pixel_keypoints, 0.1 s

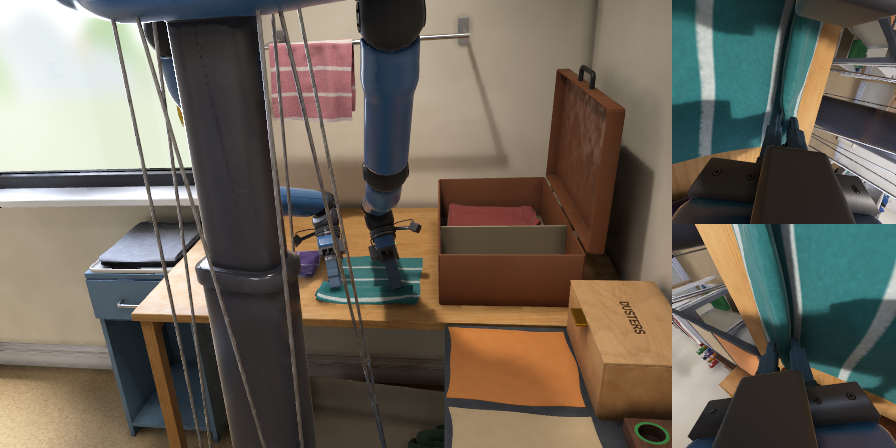R 155 157 1489, 22 94 -28, 18 24 95, 20. L -1 158 1519, 15 95 -28, -17 -25 -95, 12. Base. Camera 1516, -8 -92 -38

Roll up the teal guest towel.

R548522500558586498559590503 L492521500498584497501588506 B500500500
